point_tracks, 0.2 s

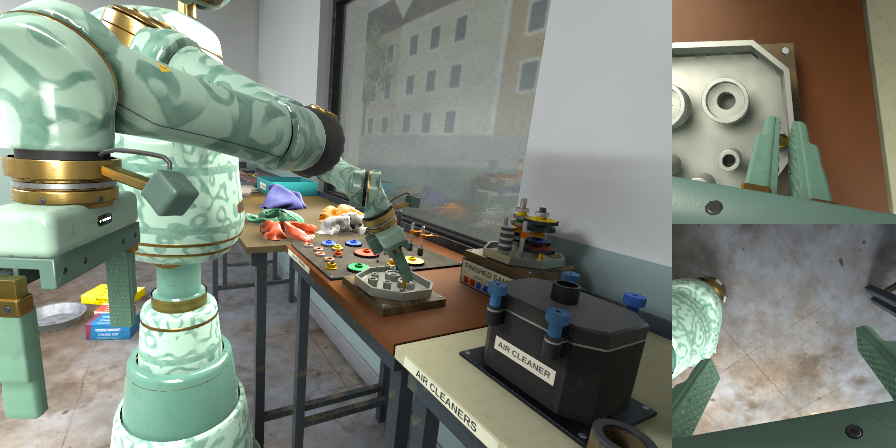R -203 99 298, -6 98 21, 4 22 -98, 110. L 151 108 799, 44 86 25, 13 22 -97, 9. Base. Camera 338, 6 -98 -21
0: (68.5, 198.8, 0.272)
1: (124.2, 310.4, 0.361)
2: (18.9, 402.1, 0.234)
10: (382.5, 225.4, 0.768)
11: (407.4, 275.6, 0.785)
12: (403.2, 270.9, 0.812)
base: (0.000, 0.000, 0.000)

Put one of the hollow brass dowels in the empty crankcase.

0: (68.6, 198.5, 0.272)
1: (124.3, 310.1, 0.361)
2: (19.1, 401.5, 0.235)
10: (381.9, 227.5, 0.771)
11: (406.1, 276.7, 0.791)
12: (403.2, 273.4, 0.811)
